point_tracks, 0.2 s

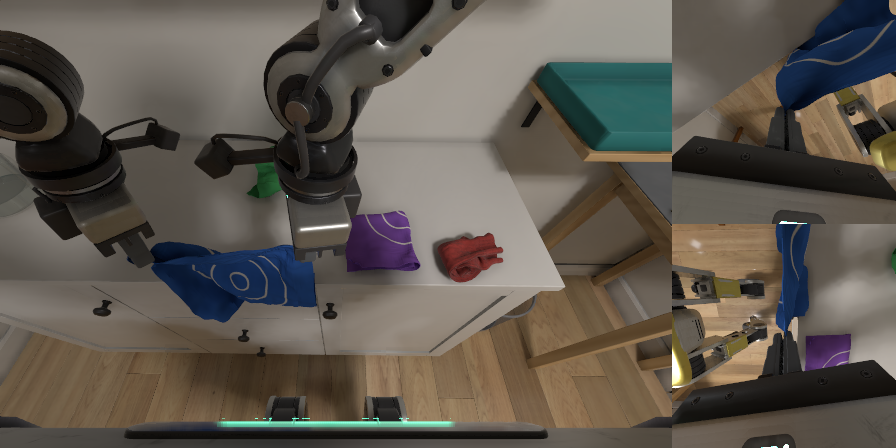R -36 32 347, -13 60 79, -21 -79 57, 2. L -253 39 358, -11 67 74, 70 58 -42, 2. Base. Head 0 54. Camera 1285, 0 -58 -81
0: (312.8, 179.1, 0.253)
1: (307.4, 256.2, 0.341)
2: (304.7, 241.4, 0.353)
10: (88.0, 181.1, 0.269)
11: (142.7, 258.9, 0.353)
12: (135.9, 248.0, 0.363)
base: (0.000, 0.000, 0.000)
head: (0.000, 0.948)

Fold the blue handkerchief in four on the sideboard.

0: (315.2, 185.8, 0.271)
1: (309.6, 257.1, 0.359)
2: (306.8, 244.3, 0.371)
10: (107.0, 187.9, 0.289)
11: (152.2, 260.0, 0.372)
12: (146.1, 250.8, 0.381)
